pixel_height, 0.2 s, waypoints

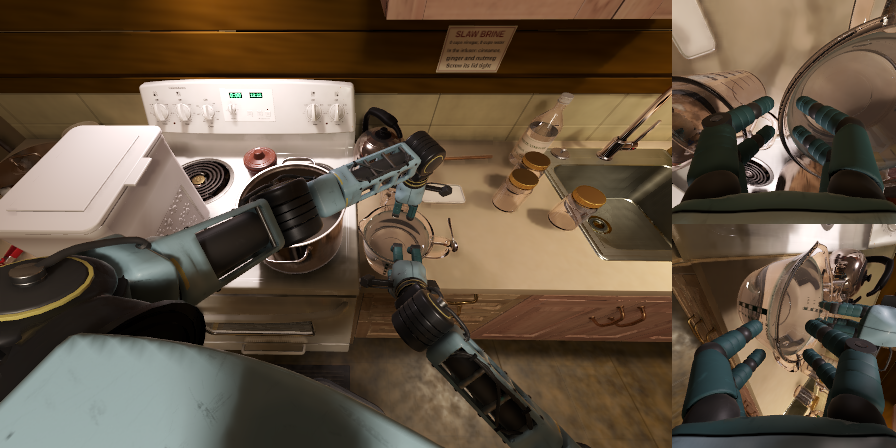R 145 544 282, 9 64 76, 7 -77 64, 44, tips 18 -30 131, 19 30 131, -19 30 131, -19 -30 131. L 183 567 463, 5 99 16, -28 17 -95, 22, tips 19 20 130, 19 -18 130, -19 -18 130, -19 18 130. Base. Head 25 54. Camera 690, -1 81 59, 100 1 0

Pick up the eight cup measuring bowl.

R397264107500500500501t500500501i500500500m500500500r500500500 L402209114501501500507t500503501i500495502m500495502r500506502 B500501500
